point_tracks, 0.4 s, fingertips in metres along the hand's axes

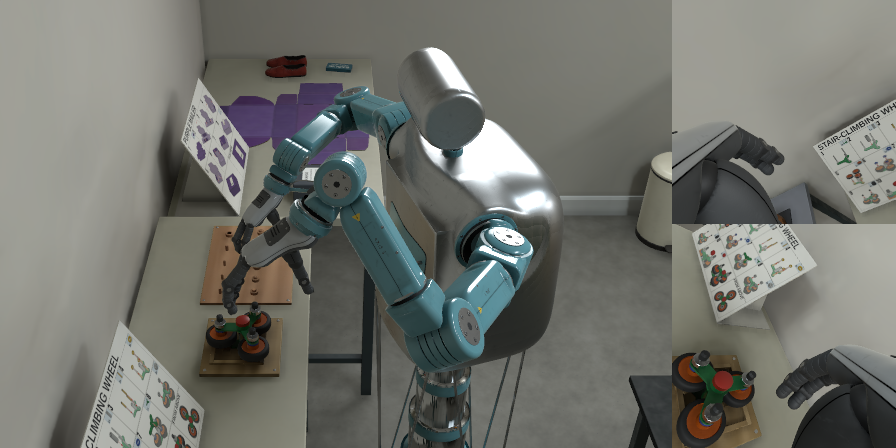R -175 50 2047, 0 82 57, -80 34 -49, 70, tips 15 4 125, 24 89 126, 6 89 125. L -99 105 1316, 0 82 58, 96 -16 24, 96, tips 15 12 123, 21 -106 124, 4 -106 125. Base. Camera 1437, 0 -82 -58
0: (257.2, 201.6, 1.978)
1: (275.8, 237.8, 2.069)
2: (243.2, 251.6, 2.025)
3 thumb: (0.015, 0.004, 0.125)
4 index: (0.024, 0.089, 0.126)
5 middle: (0.006, 0.089, 0.125)
10: (265.7, 228.1, 1.247)
11: (306.4, 286.4, 1.330)
12: (230.7, 300.7, 1.303)
13 thumb: (0.015, 0.012, 0.123)
14 index: (0.021, -0.106, 0.124)
15 middle: (0.004, -0.106, 0.125)
base: (0.000, 0.000, 0.000)

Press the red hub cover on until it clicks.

done
